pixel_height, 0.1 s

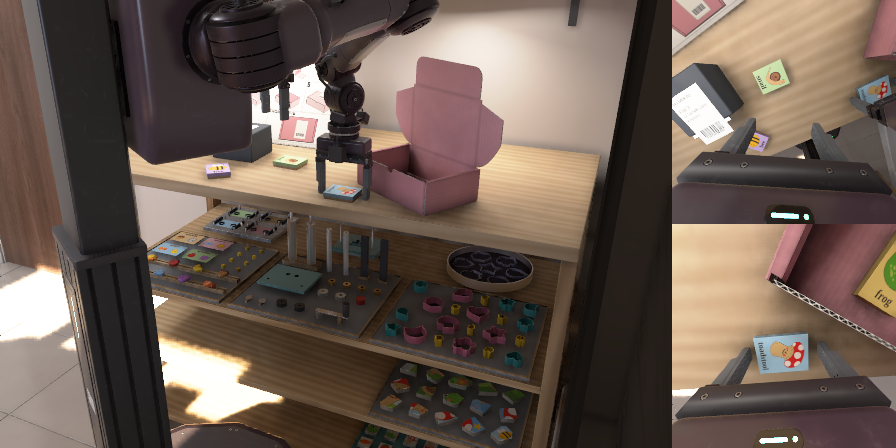R 16 491 1300, 0 100 -1, 91 0 -41, 94. L -143 353 1458, 0 100 0, 55 0 -83, 79. Base. Camera 506, 0 40 92, 100 0 0

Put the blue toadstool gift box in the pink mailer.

R343190015500500500495 L274110153 B500500500
